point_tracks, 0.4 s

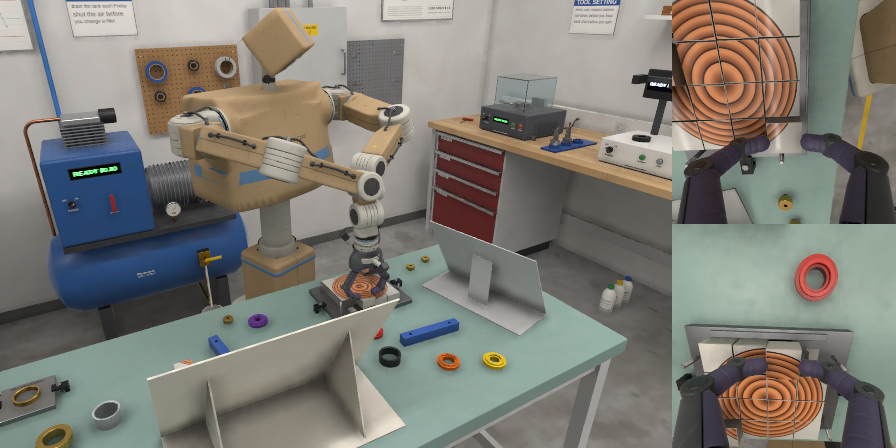R 77 190 1230, 2 91 42, -88 21 -43, 31, tips 0 -25 131, 0 23 131. L 89 130 1361, 1 91 42, -49 -36 80, 31, tips 0 25 130, 0 -23 131. Base. Camera 728, -1 -91 -41
0: (365.0, 255.5, 1.180)
1: (372.8, 293.4, 1.241)
2: (356.1, 298.8, 1.219)
3: (0.000, -0.025, 0.131)
4: (0.000, 0.023, 0.131)
10: (366.9, 230.5, 1.312)
11: (361.3, 264.2, 1.382)
12: (370.9, 272.0, 1.341)
13: (0.000, 0.025, 0.130)
14: (0.000, -0.023, 0.131)
base: (0.000, 0.000, 0.000)

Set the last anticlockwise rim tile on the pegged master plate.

0: (364.6, 257.8, 1.184)
1: (370.2, 296.3, 1.241)
2: (358.3, 300.2, 1.226)
3: (0.000, -0.018, 0.127)
4: (0.000, 0.012, 0.126)
10: (366.8, 233.1, 1.314)
11: (362.6, 267.8, 1.378)
12: (369.3, 273.3, 1.349)
13: (0.000, 0.017, 0.126)
14: (0.000, -0.012, 0.126)
base: (0.000, 0.000, 0.001)
